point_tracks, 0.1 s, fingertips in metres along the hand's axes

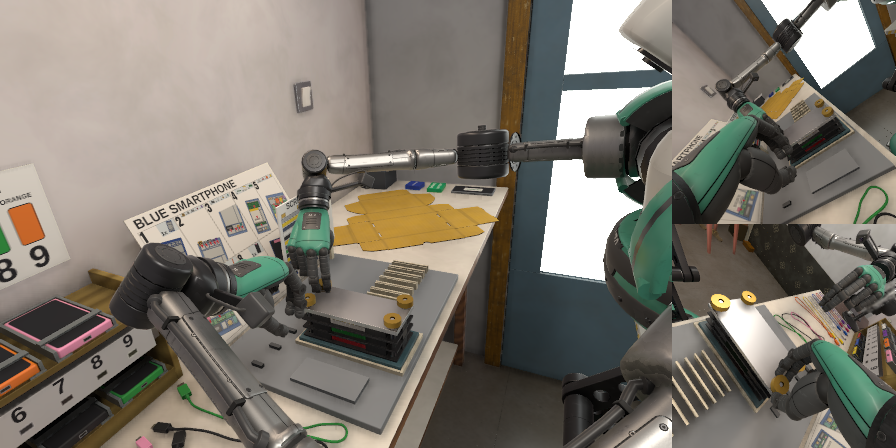R -23 109 758, 8 92 38, -11 39 -91, 20, tips 15 28 124, 24 64 125, 6 64 125, -10 40 63, -21 39 57. L -67 132 555, 25 73 64, -43 67 -60, 17, tips 15 -31 125, 23 -63 125, 6 -63 125, -10 -41 66, -21 -39 59. Base. Camera 494, -9 -92 -38
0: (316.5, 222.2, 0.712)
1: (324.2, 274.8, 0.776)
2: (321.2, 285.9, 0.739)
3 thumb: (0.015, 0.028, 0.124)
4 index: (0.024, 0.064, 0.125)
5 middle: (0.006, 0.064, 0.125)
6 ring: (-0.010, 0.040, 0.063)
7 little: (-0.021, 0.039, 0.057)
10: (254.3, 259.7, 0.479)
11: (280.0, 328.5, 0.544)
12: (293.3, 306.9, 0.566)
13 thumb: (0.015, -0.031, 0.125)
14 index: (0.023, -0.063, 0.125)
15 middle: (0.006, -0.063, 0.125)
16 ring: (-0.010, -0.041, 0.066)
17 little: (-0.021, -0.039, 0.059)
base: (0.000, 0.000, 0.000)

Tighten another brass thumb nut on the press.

0: (316.6, 222.1, 0.711)
1: (324.8, 276.7, 0.768)
2: (320.8, 283.7, 0.746)
3 thumb: (0.017, 0.050, 0.117)
4 index: (0.022, 0.053, 0.122)
5 middle: (0.006, 0.052, 0.120)
6 ring: (-0.010, 0.040, 0.060)
7 little: (-0.021, 0.039, 0.055)
10: (254.3, 259.7, 0.478)
11: (279.9, 328.5, 0.543)
12: (293.3, 306.9, 0.566)
15 middle: (0.006, -0.062, 0.125)
16 ring: (-0.010, -0.040, 0.065)
17 little: (-0.022, -0.040, 0.059)
